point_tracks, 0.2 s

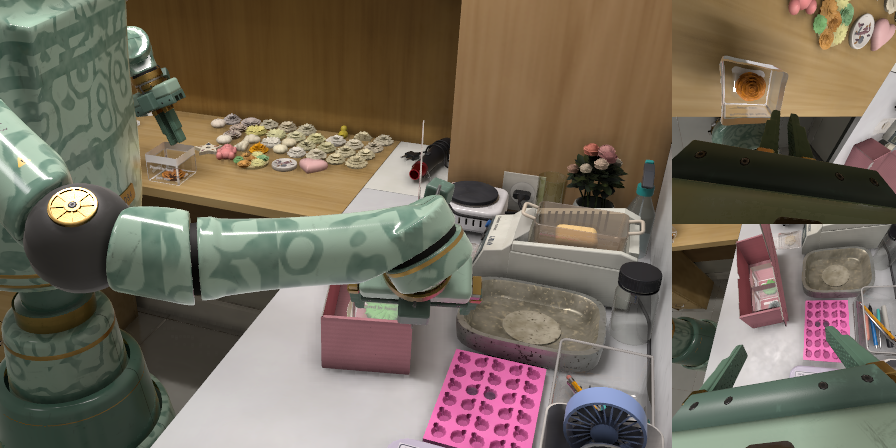R 88 89 830, 7 34 94, 99 6 -9, 110. L -353 -191 1587, 38 88 30, 86 -21 -47, 13. Camera 684, 0 -88 -47
0: (415.1, 270.6, 0.718)
1: (355.4, 296.1, 0.836)
2: (468.1, 303.6, 0.824)
10: (150.7, 86.3, 1.550)
11: (181.0, 134.9, 1.579)
12: (169.9, 138.8, 1.594)

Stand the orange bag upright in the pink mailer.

0: (415.3, 270.8, 0.718)
1: (355.5, 296.3, 0.836)
2: (468.2, 303.7, 0.824)
10: (133.7, 84.3, 1.574)
11: (163.7, 132.2, 1.602)
12: (153.0, 136.1, 1.618)
